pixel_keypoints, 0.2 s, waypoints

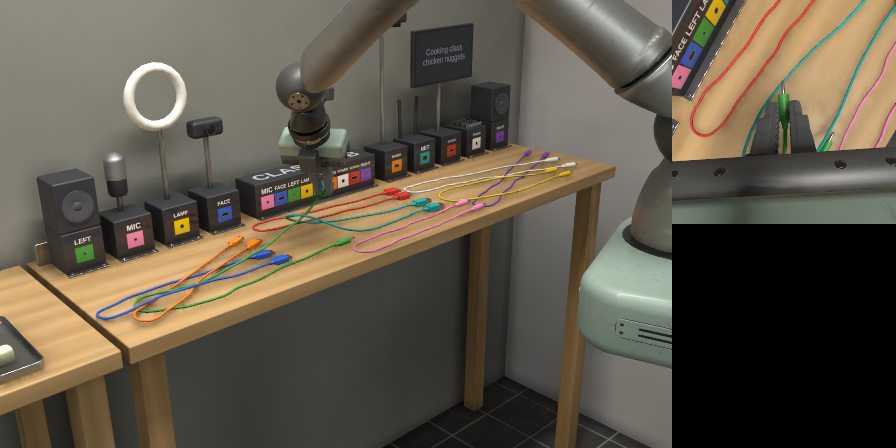R -22 -67 1351, 15 67 73, 96 7 -26, 10. Camera 497, -3 -94 -35

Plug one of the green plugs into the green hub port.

R480366506481440505492441509
